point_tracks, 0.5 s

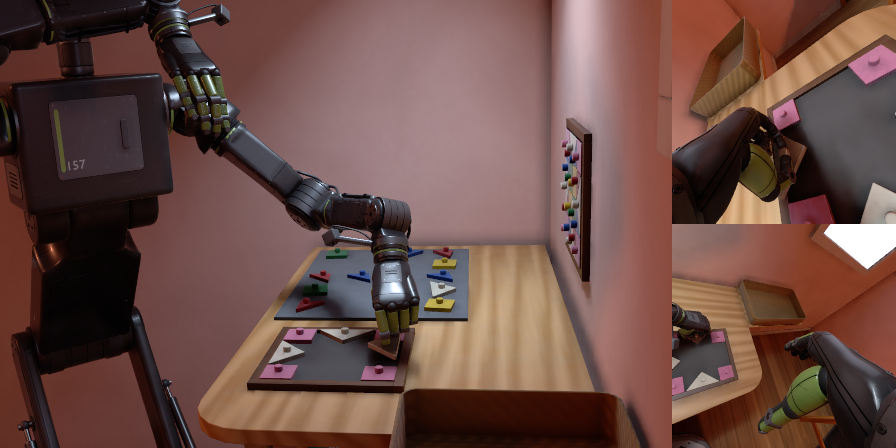R -205 -157 1225, 5 97 23, 56 16 -81, 96, tips 15 -12 123, 21 106 124, 4 106 125, -13 107 122, -28 104 102. L 86 203 1315, 6 97 23, 2 -23 97, 3, tips 18 -34 106, 19 -58 108, 7 -45 63, -10 -43 56, -22 -42 51. Base. Camera 1311, -6 -97 -23
0: (197.1, 44.9, 1.198)
1: (189.2, 121.2, 1.272)
2: (220.6, 125.2, 1.178)
3: (0.015, -0.012, 0.123)
4: (0.021, 0.106, 0.124)
5: (0.004, 0.106, 0.125)
6: (-0.013, 0.107, 0.122)
7: (-0.028, 0.104, 0.102)
10: (382.7, 275.2, 1.287)
11: (385.8, 340.7, 1.326)
12: (386.3, 345.8, 1.304)
13: (0.018, -0.034, 0.106)
14: (0.019, -0.058, 0.108)
15: (0.007, -0.045, 0.063)
16: (-0.010, -0.043, 0.056)
17: (-0.022, -0.042, 0.051)
base: (0.000, 0.000, 0.000)

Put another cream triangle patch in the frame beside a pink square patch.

0: (197.0, 44.9, 1.198)
1: (189.2, 121.3, 1.272)
2: (220.6, 125.2, 1.178)
10: (382.6, 280.1, 1.291)
11: (385.7, 345.6, 1.328)
12: (386.0, 350.2, 1.309)
13: (0.018, -0.037, 0.105)
14: (0.019, -0.053, 0.106)
15: (0.007, -0.045, 0.062)
17: (-0.021, -0.042, 0.051)
